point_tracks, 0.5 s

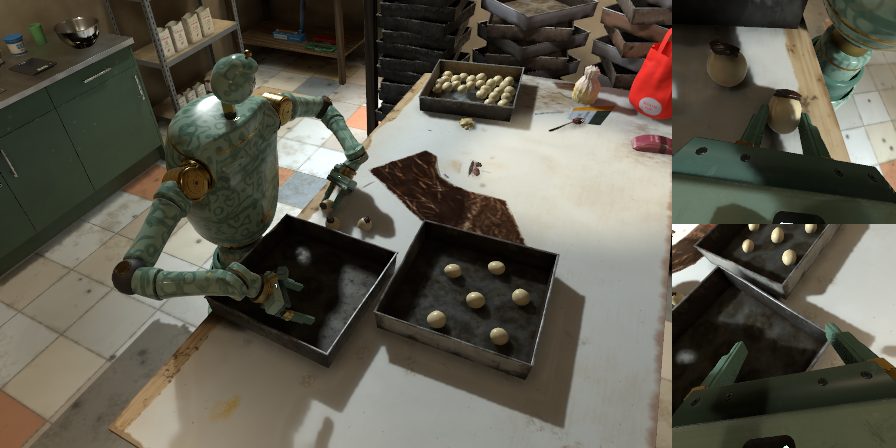R -87 209 1323, 73 34 59, 30 61 -73, 110. L -25 -81 1907, -49 86 13, -65 -47 60, 42. Base. Camera 1211, -6 -75 -66
0: (265.4, 290.0, 1.252)
1: (296.4, 284.7, 1.370)
2: (308.7, 320.5, 1.275)
10: (344.1, 174.5, 1.891)
11: (323.4, 198.4, 1.925)
12: (333.8, 205.5, 1.888)
base: (0.000, 0.000, 0.000)

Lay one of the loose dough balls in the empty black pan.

0: (265.4, 290.1, 1.253)
1: (296.3, 284.7, 1.371)
2: (308.7, 320.5, 1.276)
10: (343.8, 168.3, 1.872)
11: (323.0, 192.6, 1.906)
12: (333.3, 199.5, 1.870)
